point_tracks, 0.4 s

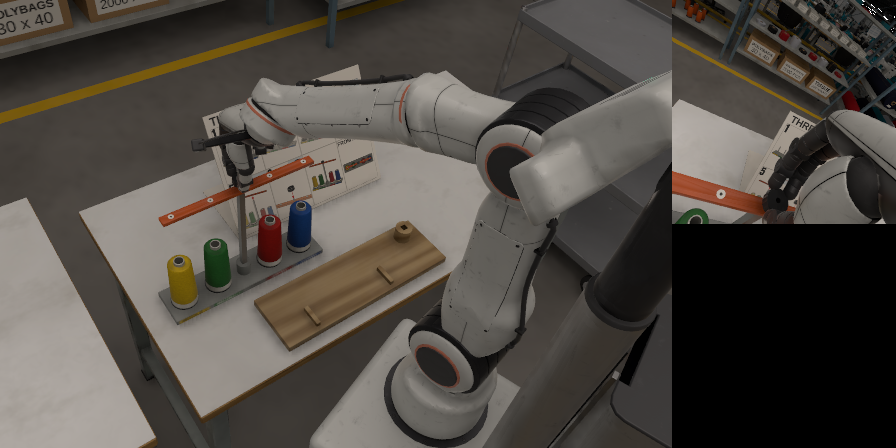R -180 -94 1169, -10 64 76, -34 -75 57, 21, tips 21 44 177, 33 86 178, 9 86 177, -15 61 79, -31 60 72. Base. Camera 1890, 8 -67 -74
0: (238.5, 124.9, 1.077)
1: (242.2, 181.0, 1.157)
2: (236.7, 165.6, 1.181)
3: (0.021, 0.044, 0.177)
4: (0.033, 0.086, 0.178)
5: (0.009, 0.086, 0.177)
6: (-0.015, 0.061, 0.079)
7: (-0.031, 0.060, 0.072)
base: (0.000, 0.000, 0.000)

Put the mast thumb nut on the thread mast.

0: (238.9, 127.8, 1.083)
1: (241.5, 180.5, 1.167)
2: (238.0, 170.7, 1.182)
3: (0.022, 0.061, 0.172)
4: (0.032, 0.076, 0.175)
5: (0.008, 0.079, 0.174)
6: (-0.015, 0.062, 0.079)
